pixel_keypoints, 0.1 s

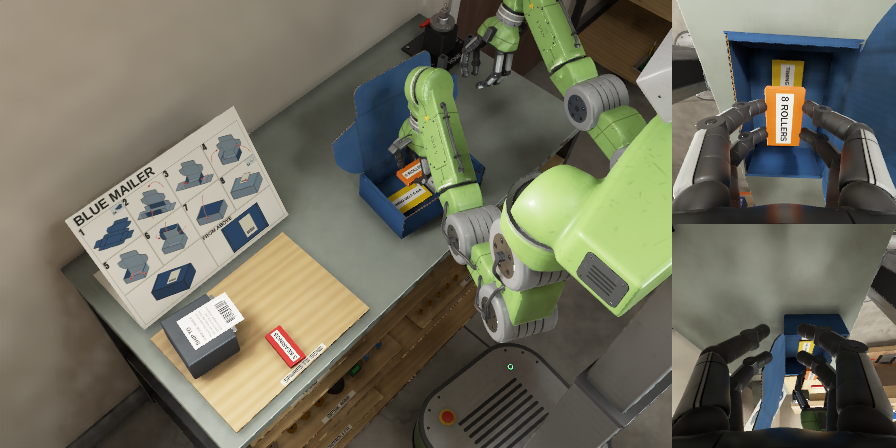R 336 -349 1611, -30 70 65, 60 67 -44, 29, tips 18 -23 147, 18 23 146, -18 23 146, -18 -23 147. L 181 -125 1543, -1 56 83, -62 -65 44, 36, tips 19 26 146, 18 -26 146, -18 -26 146, -18 26 146. Base. Camera 1338, 0 -55 -83

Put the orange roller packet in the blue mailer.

R663213500632270501648289499t500500499i500501499m500500501r500500499 L606348523593392520606409525t500484495i500524492m500524492r500476492 B500500500
